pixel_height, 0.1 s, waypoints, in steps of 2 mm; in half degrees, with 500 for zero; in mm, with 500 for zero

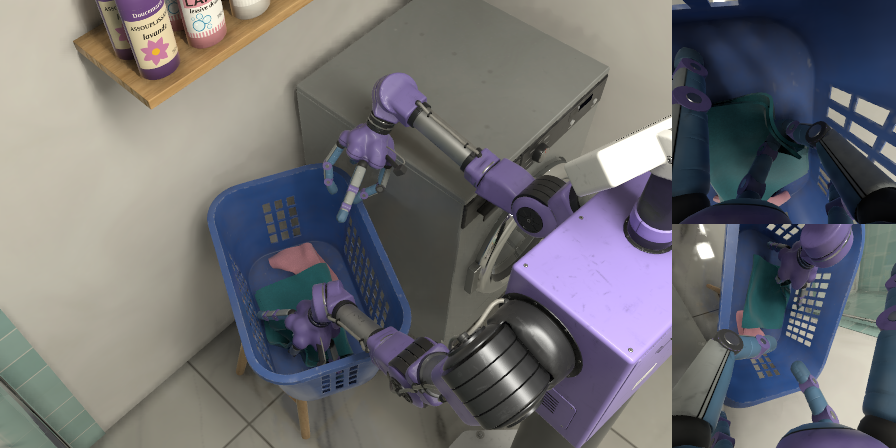R -43 1371 1073, -43 84 -33, -90 -36 26, 35, tips 0 -27 179, 146 0 157, 0 27 179, -145 0 159. L -175 1717 853, -35 94 6, -53 -14 -84, 0, tips 0 10 181, 129 0 171, 3 -10 180, -124 0 174. Camera 2226, -4 81 58, 100 5 0

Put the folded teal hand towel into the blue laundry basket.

R344191427500500500501t500500500i499500501m500500500r498500498 L297344255499501505499t500464474i500500500m497546461r495500497
